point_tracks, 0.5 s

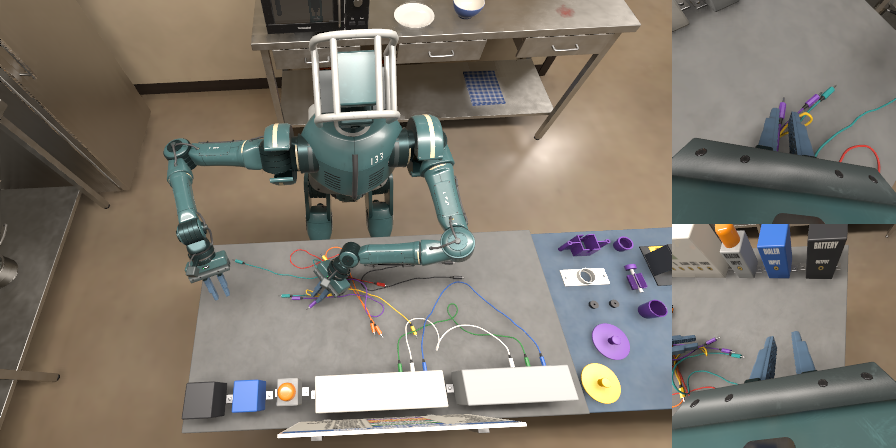R -338 204 1006, 24 88 41, -94 32 -13, 23. L -61 237 1119, -50 70 51, -63 -70 34, 15. Base. Camera 1159, -2 -45 -89
0: (203.8, 258.3, 0.957)
1: (227.2, 289.9, 1.009)
2: (213.0, 294.9, 1.003)
10: (334.7, 272.4, 1.058)
11: (313.3, 291.3, 1.125)
12: (319.7, 299.4, 1.113)
base: (0.000, 0.000, 0.000)

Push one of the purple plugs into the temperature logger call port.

0: (203.8, 258.3, 0.957)
1: (227.3, 289.8, 1.009)
2: (213.1, 294.9, 1.003)
10: (330.3, 279.2, 1.084)
11: (309.8, 297.5, 1.151)
12: (316.2, 305.4, 1.140)
